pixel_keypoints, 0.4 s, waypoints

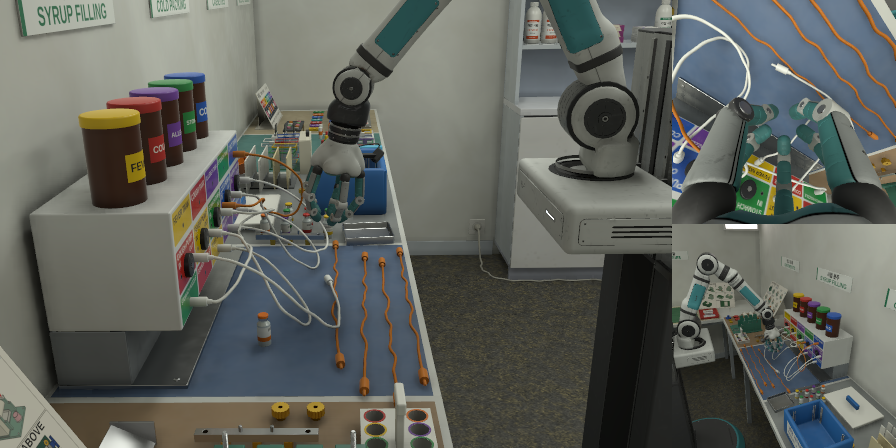R -16 -20 1313, -19 92 34, -27 29 -92, 33, tips 0 -24 147, 23 -8 146, 14 20 147, -14 20 147, -23 -8 147. Base. Camera 1375, -2 -94 -33

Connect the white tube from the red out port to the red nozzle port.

R496458539493533541499551538t500501500i501500500m500501500r500500500l500501500
